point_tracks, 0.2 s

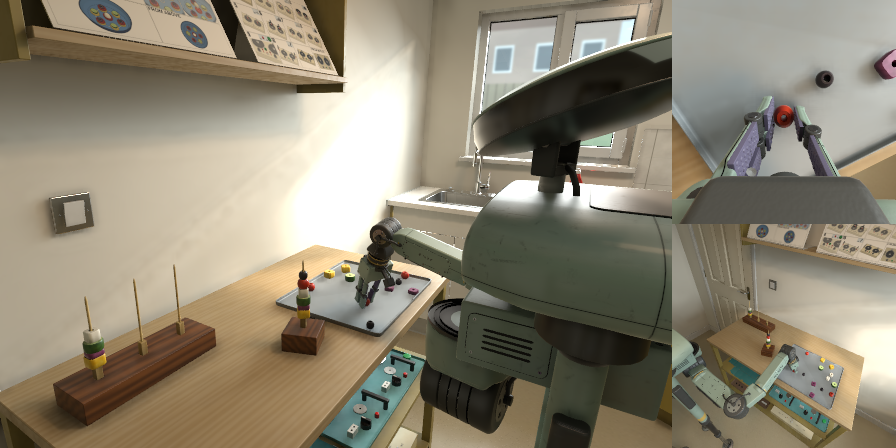R 91 225 1216, -18 83 53, 87 -12 48, 25. Base. Camera 574, 1 -96 -27
0: (374.1, 266.9, 1.152)
1: (358.6, 298.7, 1.206)
2: (371.0, 295.7, 1.227)
base: (0.000, 0.000, 0.000)

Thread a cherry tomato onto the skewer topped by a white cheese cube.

0: (372.6, 254.4, 1.140)
1: (357.0, 287.1, 1.193)
2: (369.1, 284.2, 1.214)
